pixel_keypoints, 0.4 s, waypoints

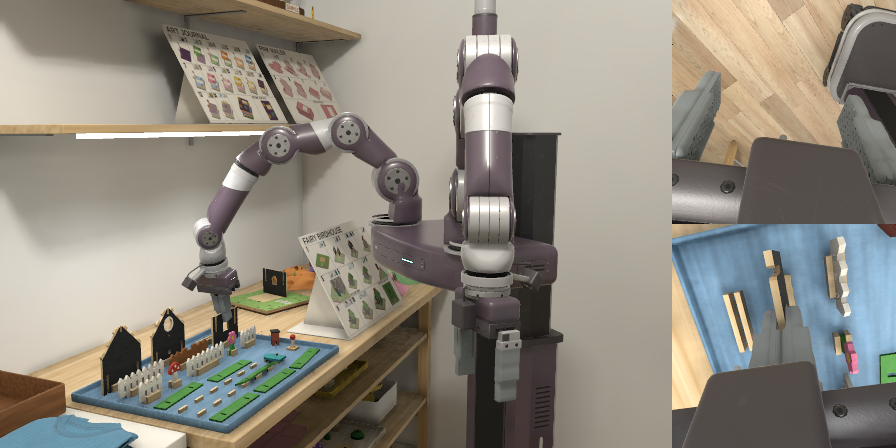R -280 229 1706, 12 92 37, 91 5 -42, 5. L 208 217 954, 1 99 14, -34 -13 93, 94. Base. Camera 550, -1 -99 -14

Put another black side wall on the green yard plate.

R380569500385631499391633501 L648604500
